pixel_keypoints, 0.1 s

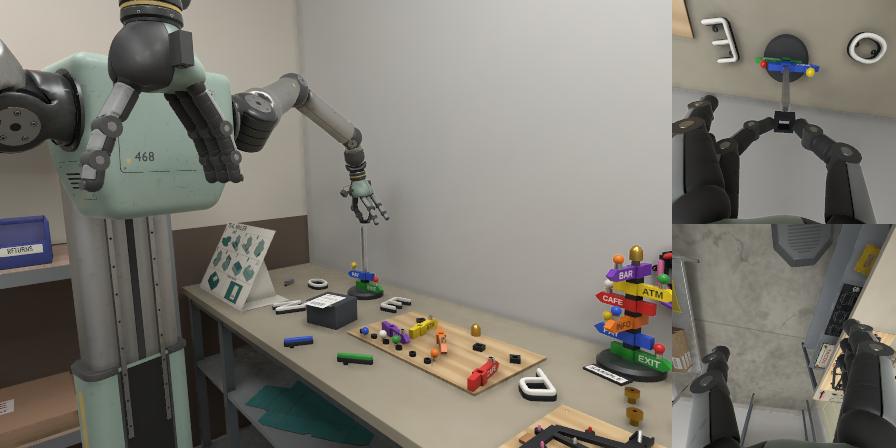R -181 -56 468, 4 99 13, 63 -13 77, 126, tips 0 -75 145, 23 74 147, 0 74 147, -23 74 147. L 106 -21 1617, 18 95 24, -65 -7 76, 20, tips 0 20 145, 23 -79 144, 0 -18 146, -23 -90 140. Base. Camera 485, -4 -99 -13

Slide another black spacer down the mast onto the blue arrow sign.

R319246499259425499386417500 L520446497524494494528494501t500494498i500500500m500508497r500500500 B500500500
